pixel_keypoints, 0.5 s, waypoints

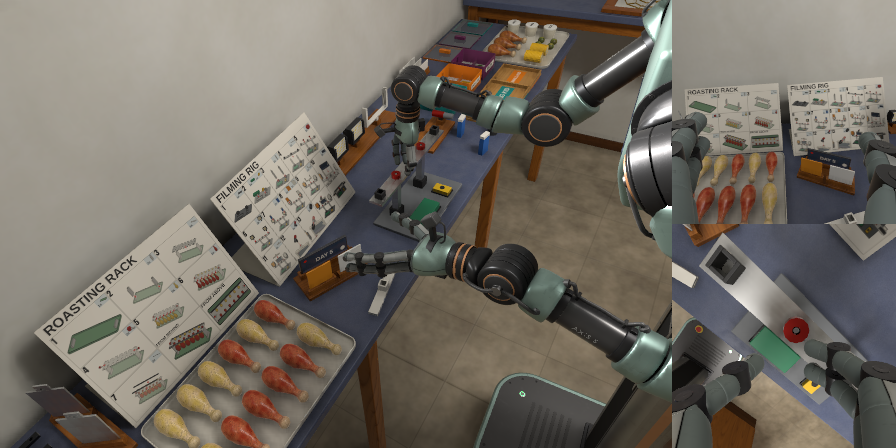R 185 -160 1285, 5 71 70, -22 -67 71, 34, tips 0 -26 145, 12 25 147, -12 25 147. L 72 27 849, -78 -20 59, 59 -53 61, 126, tips 0 75 145, 12 -74 147, -12 -74 147. Base. Camera 1000, -11 -71 -69

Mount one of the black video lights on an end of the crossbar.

R571353500573420498564400502t500499500i500500500m500500500 L600545500 B500500500
